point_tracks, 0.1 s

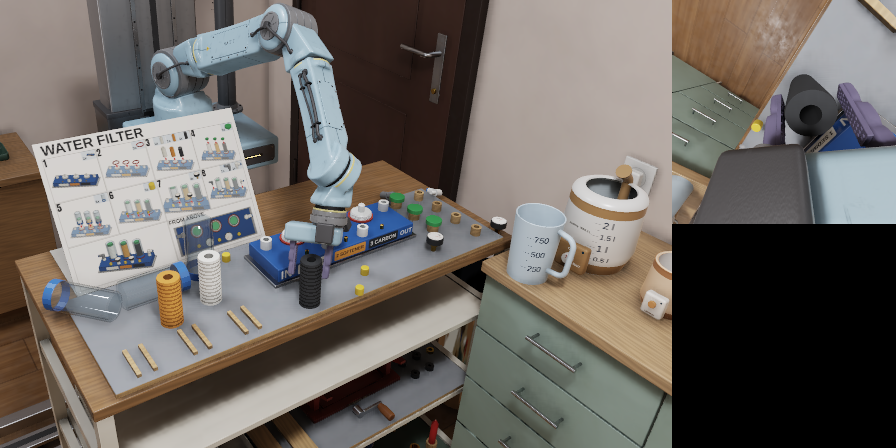R -25 89 1211, -11 99 10, -99 -13 12, 53. Base. Camera 1584, 5 -86 -51
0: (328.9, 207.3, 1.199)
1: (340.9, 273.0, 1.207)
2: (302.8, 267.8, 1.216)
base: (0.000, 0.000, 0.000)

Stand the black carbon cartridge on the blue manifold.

0: (328.1, 208.8, 1.200)
1: (329.5, 273.0, 1.211)
2: (312.4, 270.6, 1.214)
